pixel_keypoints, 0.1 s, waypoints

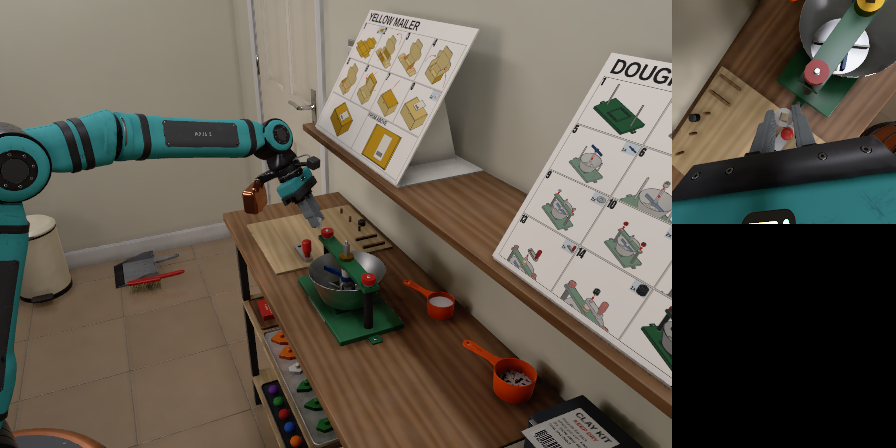R -48 -11 1329, 48 84 25, -33 43 -84, 23. Base. Camera 722, -2 -89 -45

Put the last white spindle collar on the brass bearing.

R464419422491482421488488434 B500500500
